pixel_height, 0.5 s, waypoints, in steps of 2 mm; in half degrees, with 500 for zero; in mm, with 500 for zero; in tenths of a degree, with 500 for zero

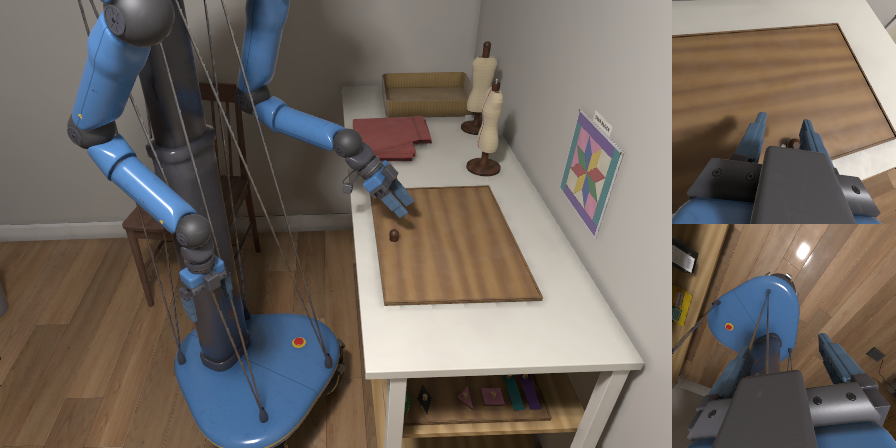R -332 912 946, 0 100 0, -70 0 -71, 94. L 161 785 1171, 66 71 -26, -37 0 -93, 49. Base. Camera 1683, -1 58 81, 100 3 0

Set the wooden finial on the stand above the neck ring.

R209304385 L383212442499514500500 B500500500
